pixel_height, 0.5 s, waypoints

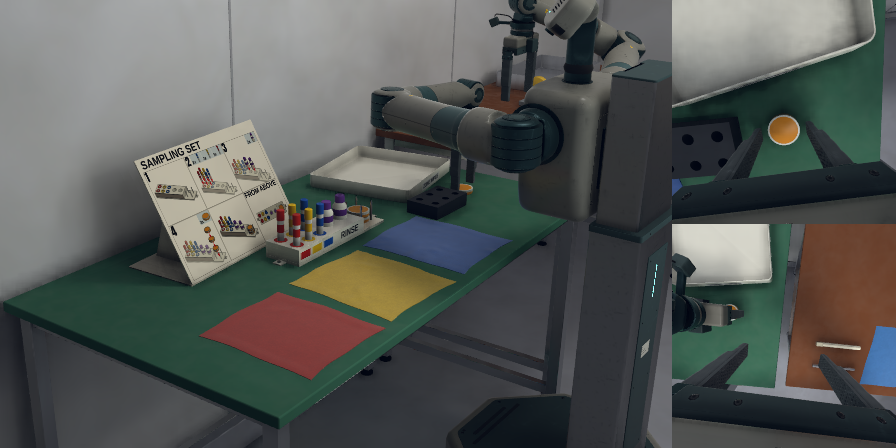R 525 641 2682, 0 100 0, 62 0 79, 128. L 365 870 2548, 0 100 0, 58 0 81, 78. Base. Camera 899, 0 36 93, 100 -1 0

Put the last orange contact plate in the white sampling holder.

R516091258 L461187013 B500500500
